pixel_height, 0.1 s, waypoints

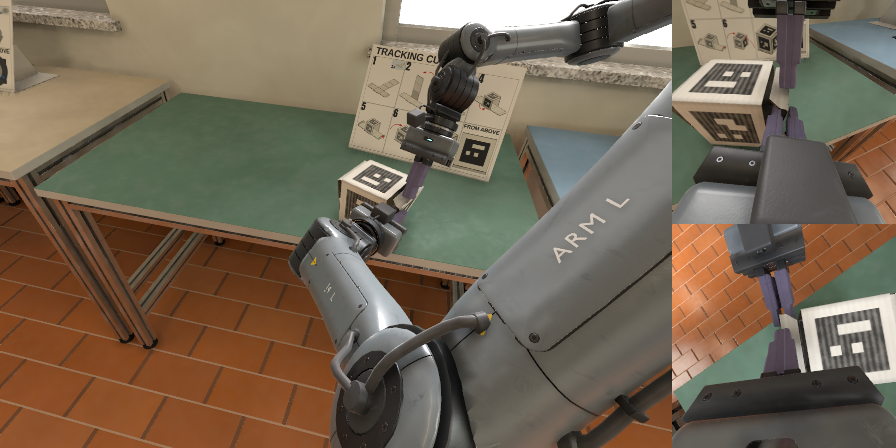R 166 412 581, -31 87 -39, -79 0 61, 0. L 140 448 552, 54 29 79, 78 17 -60, 10. Base. Camera 535, 2 65 76, 100 -4 0

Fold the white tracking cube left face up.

R409192121500500500501 L396214087499500499500 B500500500
